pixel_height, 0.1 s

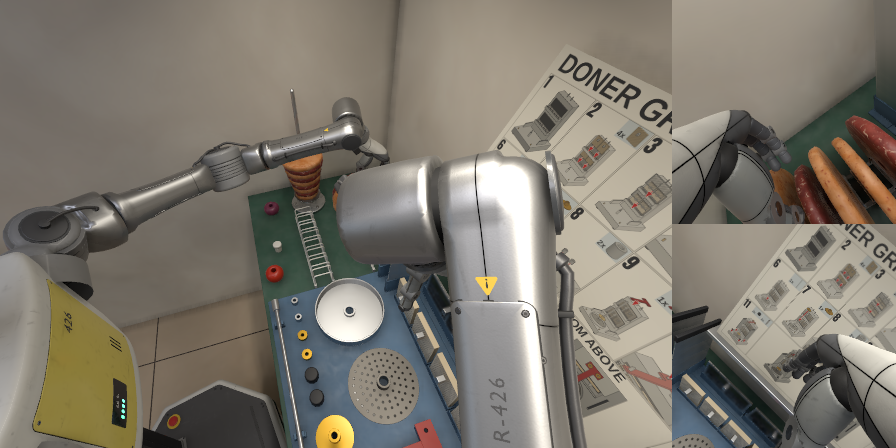R 126 388 233, 0 100 0, 88 0 47, 104, tips 9 -10 133, 25 112 135, 7 113 135, -11 113 131. L 78 671 769, -19 98 -5, -94 -19 -27, 49, tips 13 -18 134, 25 -84 135, 6 -83 135, -12 -85 131. Base. Camera 899, -3 75 66, 100 4 0

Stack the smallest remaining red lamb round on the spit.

R439278511500500500500t500500500m500500500r500500500 L369180221500499500501t500500500i500500500m500500500r500500500 B500500500
